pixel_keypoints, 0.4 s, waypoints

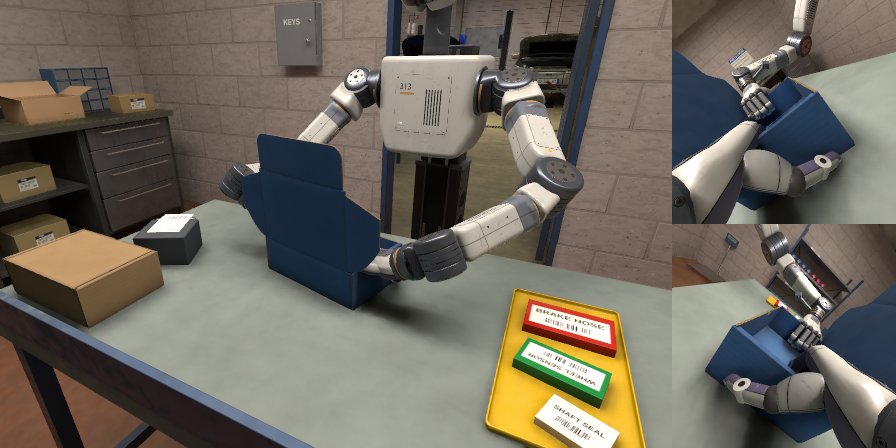R -92 68 910, 27 94 20, 77 -9 -63, 5, tips 86 15 102, 20 35 101, 6 36 97, -9 34 94, -23 43 98. L 55 133 805, -28 76 59, 68 59 -43, 5, tips 83 -15 103, 19 -35 106, 6 -36 104, -9 -36 101, -20 -38 97. Base. Camera 450, -1 -92 -40

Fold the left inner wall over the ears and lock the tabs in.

R445430482446507512474504435t441472521i501566524m498558529r497563530l494555507 L546552509532618509521603511t482502513i501498502m499497502r499500501l500497500 B500500500
